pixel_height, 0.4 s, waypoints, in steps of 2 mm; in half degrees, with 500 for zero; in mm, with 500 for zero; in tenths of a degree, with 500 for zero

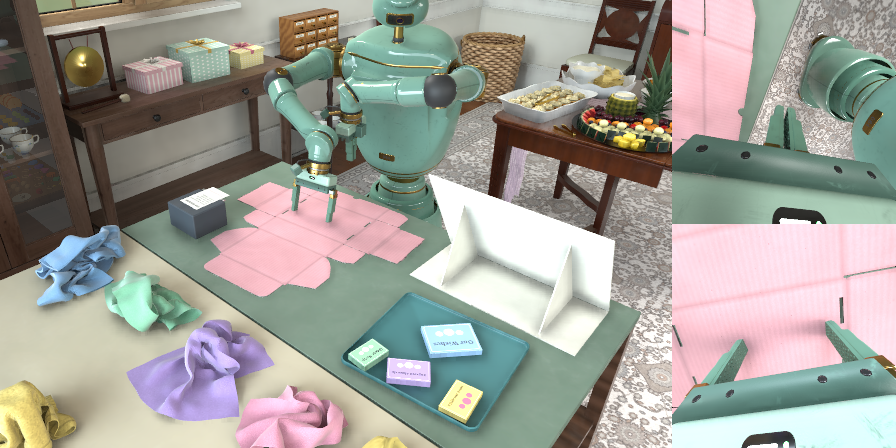R -64 828 1437, -14 97 -22, -84 0 54, 110. L 54 745 1649, 2 100 4, 52 -5 85, 4. Base. Camera 1625, 0 52 86, 100 -1 0

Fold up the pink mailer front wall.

R312209395505497497501 L350155440500500500503 B500500500
